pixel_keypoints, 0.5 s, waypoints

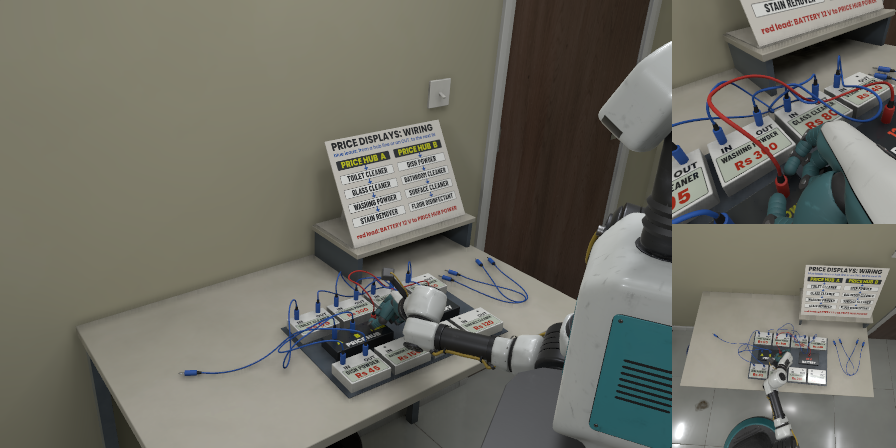R 87 232 1543, -65 58 49, 30 -40 87, 11, tips 20 28 108, 18 64 107, 6 44 67, -10 41 59, -22 41 53. Base. Camera 899, 2 -91 -42

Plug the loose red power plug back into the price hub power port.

R577594492540638494543630491t499501500i500500501m500500508r500499507l501498506 B500500500
